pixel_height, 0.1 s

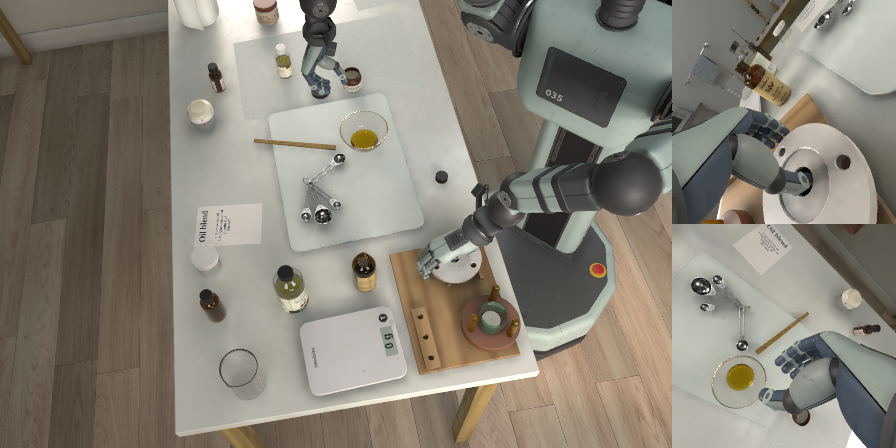R -72 985 929, 55 83 -9, -83 56 2, 32, tips 13 17 104, 18 61 106, 3 61 105, -10 62 102. L 129 1170 596, -13 99 -4, 94 13 32, 54, tips 13 -7 104, 17 -73 105, 3 -73 105, -10 -73 102. Base. Camera 1196, -6 86 51, 100 7 0

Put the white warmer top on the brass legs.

R333084211500500500501t500499500i500500500m500499500r500500500 L437262026500500500499t500499500i500502500m500502500r500501500 B500500500
